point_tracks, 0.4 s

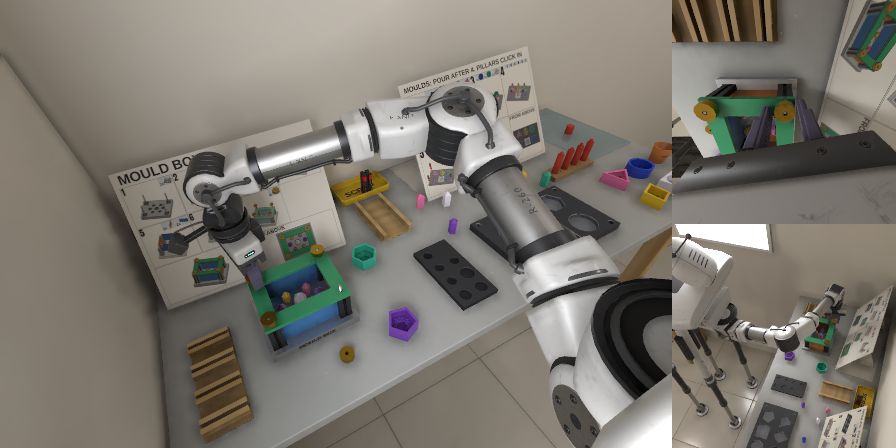R -160 99 650, 11 73 67, -62 -48 63, 35. Base. Camera 597, -11 -73 -67
0: (231.1, 229.7, 0.569)
1: (257.9, 283.6, 0.633)
2: (244.5, 267.0, 0.667)
base: (0.000, 0.000, 0.000)

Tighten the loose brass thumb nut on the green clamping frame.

0: (230.7, 229.4, 0.570)
1: (263.2, 277.8, 0.641)
2: (238.6, 271.8, 0.659)
